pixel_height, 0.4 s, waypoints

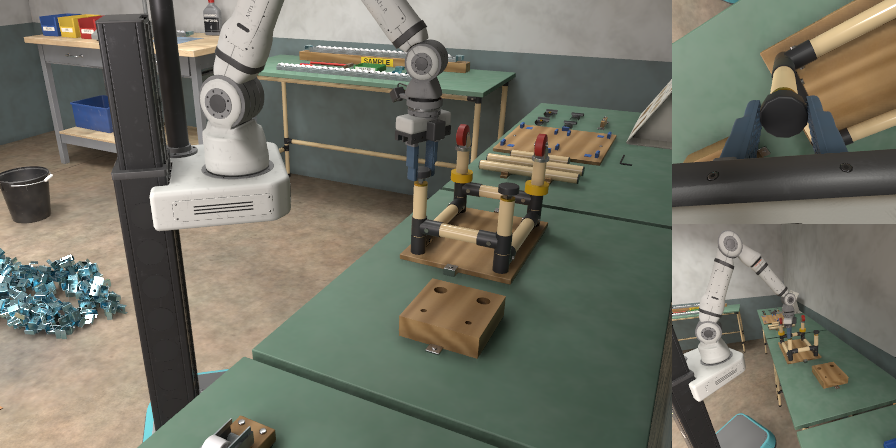R 168 421 1212, -1 100 1, 79 0 61, 38. Base. Camera 614, -1 40 92, 100 2 0

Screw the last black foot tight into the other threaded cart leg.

R421173190499607501491 B500500500
